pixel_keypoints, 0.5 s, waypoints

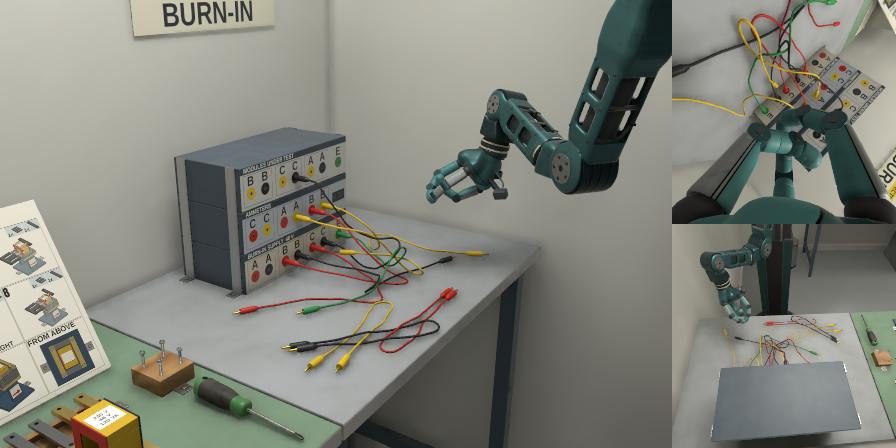R 203 -51 1419, -80 57 18, -60 -75 -28, 11, tips 0 29 106, 4 2 144, -6 3 145. Base. Camera 1441, -1 -94 -34

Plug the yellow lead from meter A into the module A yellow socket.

R647420503607485503595462501t500500500i482489484m519489483 B500500500
